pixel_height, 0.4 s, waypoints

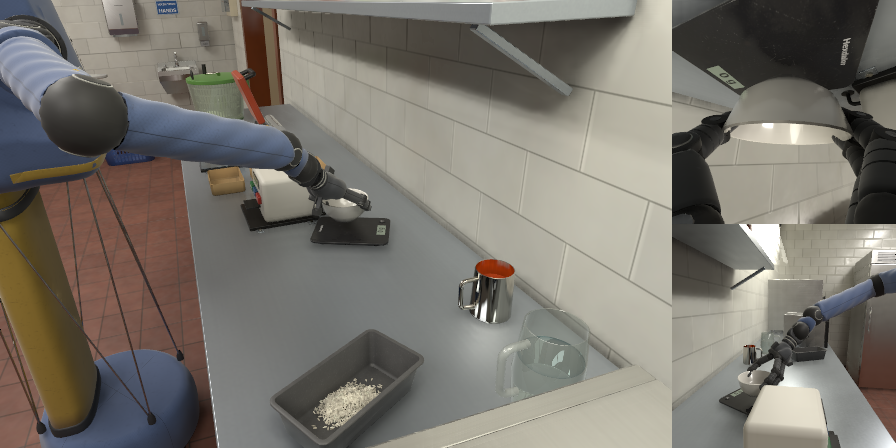R 7 538 1271, 39 64 66, -86 -1 51, 114, tips 0 -66 177, 15 66 178, -15 74 178. Camera 639, -2 43 90, 100 4 0

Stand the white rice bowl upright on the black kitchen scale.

R346207084500500500485t500520501i500478500m500480502
